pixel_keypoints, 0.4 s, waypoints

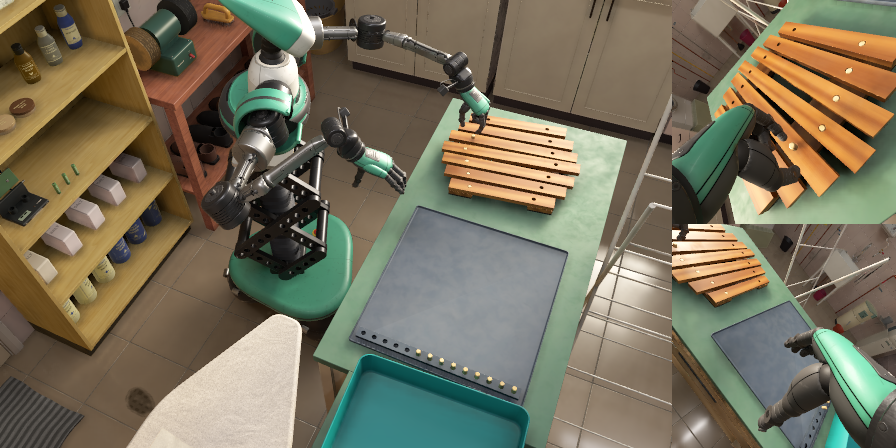R 110 -105 1604, 6 63 77, 100 0 -7, 96, tips 15 -12 123, 21 106 124, 4 106 125, -12 107 122, -28 104 102. L 440 -316 2008, -2 60 80, -80 -49 35, 24, tips 15 -19 125, 15 -74 125, 7 -44 74, -10 -41 66, -22 -39 59. Base. Camera 1449, -6 -63 -77

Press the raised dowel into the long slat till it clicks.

R541389500t500500500i500500500m500500500r500500500l500500500 L637316507625353506634360508t500499500m500500500r500500500l500500500 B500500500
